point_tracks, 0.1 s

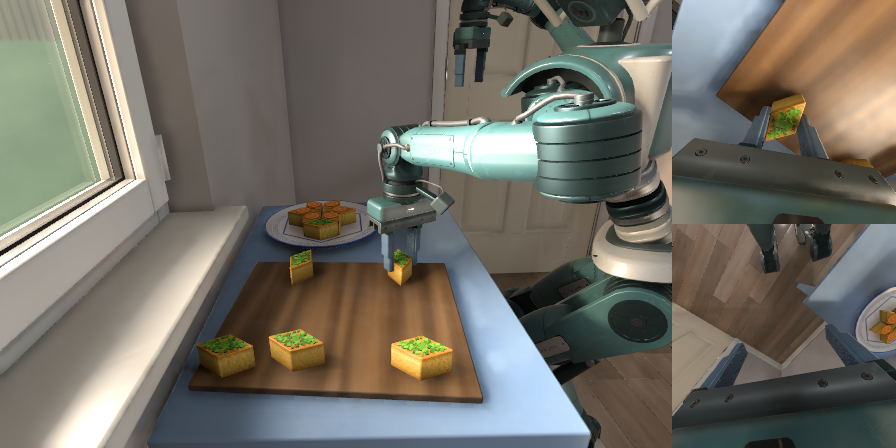R 342 -370 1051, 5 92 40, -64 33 -69, 110. L 116 65 736, 4 92 40, -90 20 -38, 38. Base. Camera 1163, -5 -92 -40
0: (472.6, 26.5, 1.003)
1: (478.7, 76.3, 1.096)
2: (457.5, 80.8, 1.006)
10: (401.1, 196.4, 0.689)
11: (385.8, 263.4, 0.725)
12: (413.0, 255.8, 0.747)
base: (0.000, 0.000, 0.000)

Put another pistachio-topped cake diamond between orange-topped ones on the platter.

0: (472.7, 26.5, 1.003)
1: (478.7, 76.3, 1.096)
2: (457.5, 80.8, 1.006)
10: (401.1, 182.6, 0.680)
11: (386.3, 250.9, 0.717)
12: (412.4, 243.9, 0.738)
